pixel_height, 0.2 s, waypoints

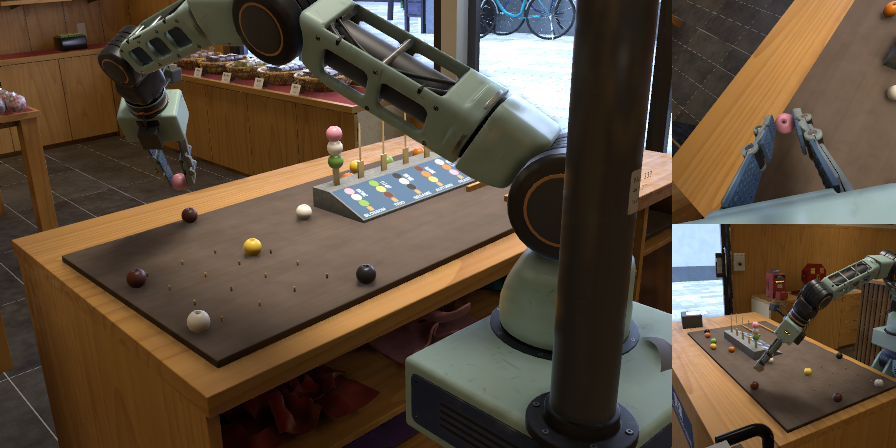R -297 354 1230, 3 81 59, 100 0 -6, 28. Base. Camera 468, -2 35 94, 100 5 0

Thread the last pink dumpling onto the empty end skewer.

R177173114500501500493 B502441501
